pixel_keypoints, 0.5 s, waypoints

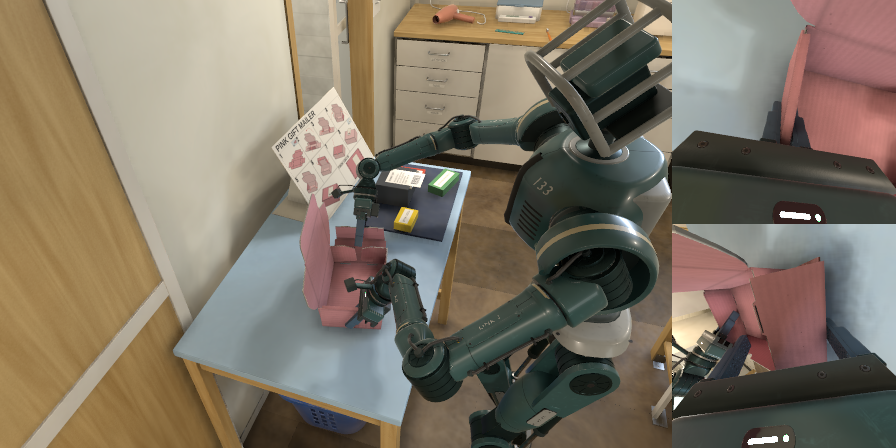R 67 51 1402, -11 99 -1, 9 2 100, 100. L 38 245 1242, -50 62 61, 11 -65 75, 9. Base. Camera 1019, -6 -76 -65

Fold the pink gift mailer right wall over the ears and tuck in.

R526464475520523468521531456 L540609505514641502513651506 B500500500
